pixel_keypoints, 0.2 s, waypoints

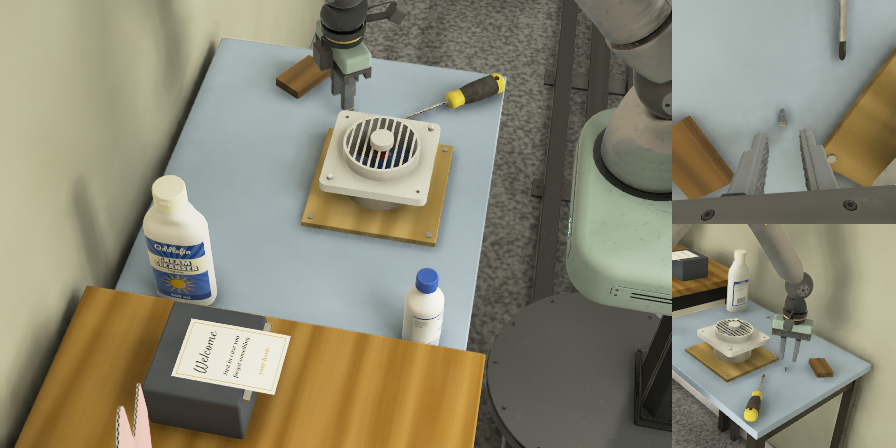R 11 -210 1679, 0 64 77, 41 70 -59, 27. Camera 1932, 0 -64 -77

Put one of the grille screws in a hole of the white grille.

R506226504501299503511323505
